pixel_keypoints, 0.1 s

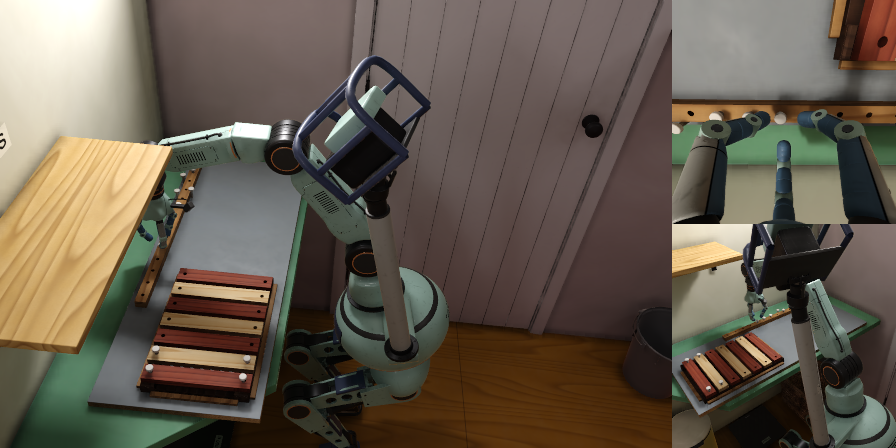R -472 36 1723, -6 76 65, -55 52 -66, 37, tips 0 -27 147, 23 13 147, -23 13 146. Base. Camera 1262, 6 -76 -65

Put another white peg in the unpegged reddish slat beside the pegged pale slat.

R318466503333508505315528502t500499500i500500500m500500500 B500500500
